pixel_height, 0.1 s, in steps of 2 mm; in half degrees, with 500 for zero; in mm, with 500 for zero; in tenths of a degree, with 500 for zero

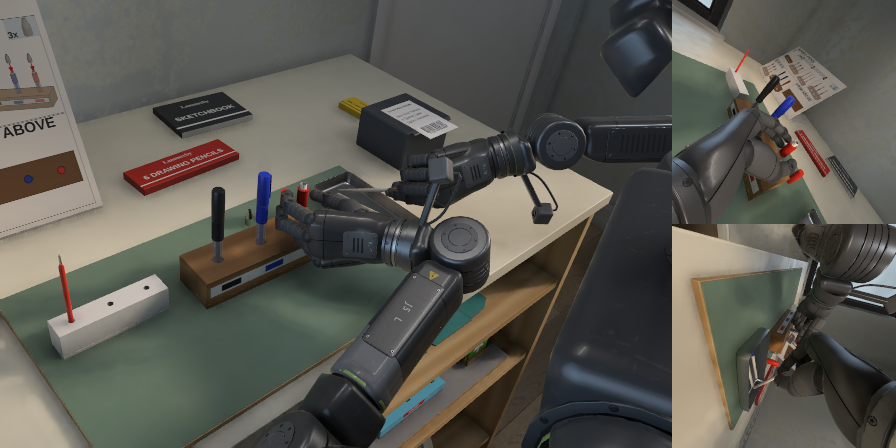R 149 501 765, -73 47 49, -56 0 -83, 0, tips 15 39 125, 16 55 126, 6 44 66, -9 41 60, -21 41 54. L 14 482 689, -48 21 85, 87 0 49, 25, tips 15 -26 125, 23 -66 125, 6 -67 125, -10 -40 66, -22 -39 60. Base. Camera 1376, 7 60 80, 99 -12 0

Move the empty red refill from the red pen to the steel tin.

R396189436500500500500t501508498i501492498m500500500r500500500l500500500 L302199447500500500501t500500500i500500500m500500500r500500500l500500500 B500500500
